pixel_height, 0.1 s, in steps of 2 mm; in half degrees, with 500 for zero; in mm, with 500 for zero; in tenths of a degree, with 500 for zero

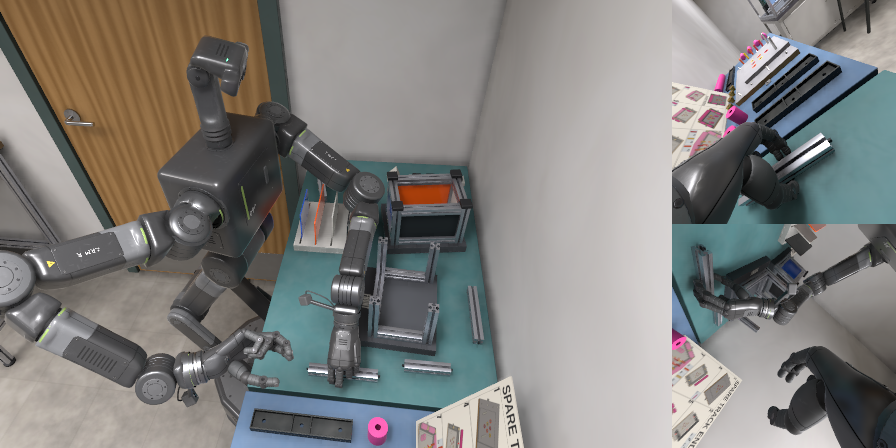R -129 774 399, 93 0 -36, 36 1 93, 43, tips 15 17 124, 24 75 125, 6 76 125, -10 40 66, -22 39 59. L -25 1033 520, 0 100 0, 13 0 99, 37, tips 15 -20 124, 24 -72 125, 6 -72 125, -10 -40 66, -22 -39 60. Base. Camera 1904, -2 70 71, 100 3 0

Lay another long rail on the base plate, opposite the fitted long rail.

R279366565500500500501t499500500r500500500l500500500 L337370435500500500493t500496500i500504500m500505500r500500500l500500500 B500500500
